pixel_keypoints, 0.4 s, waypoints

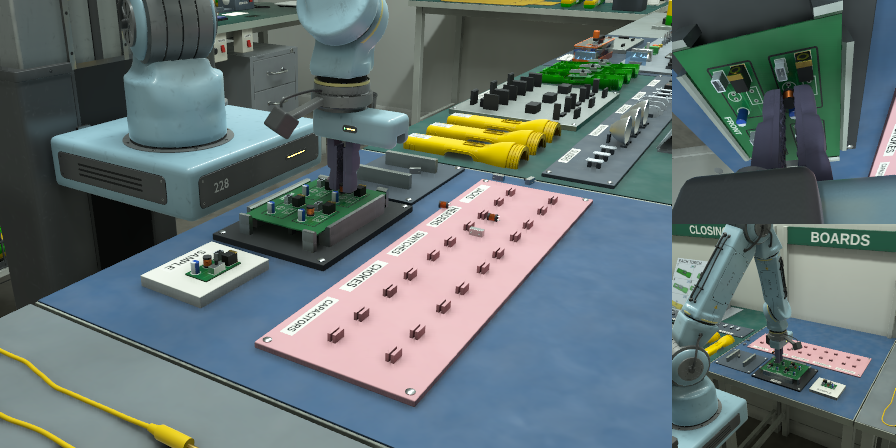R 5 -53 848, -1 92 38, 84 22 -50, 7. Base. Camera 319, 0 -92 -38

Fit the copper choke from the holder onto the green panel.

R504284502496433499510437504
